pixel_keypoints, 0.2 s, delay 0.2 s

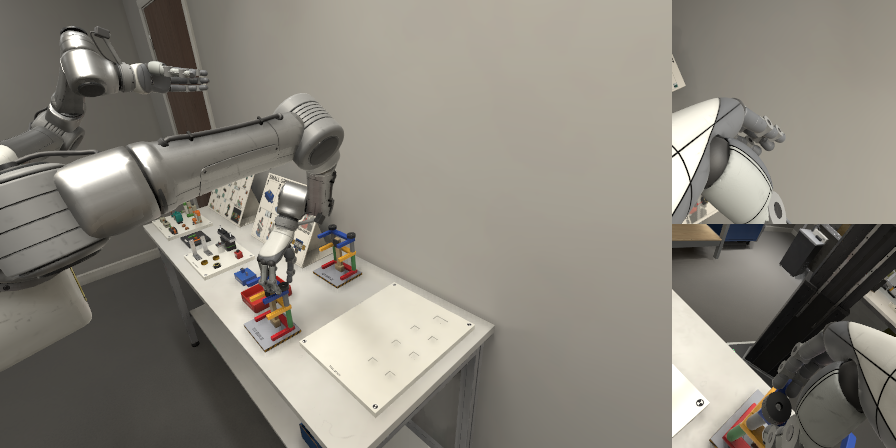R -142 159 920, 10 90 42, -60 39 -70, 37, tips 14 24 134, 26 77 135, 7 77 135, -11 44 71. L -354 -380 874, 99 -3 10, 11 30 -95, 104, tips 9 10 133, 25 -112 135, 6 -113 135, -11 -113 131. Base. Camera 684, -9 -90 -42

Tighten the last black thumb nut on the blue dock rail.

R439528500451581495441594505t501507501i500492500m500492500r500500500 L311275501 B500500500
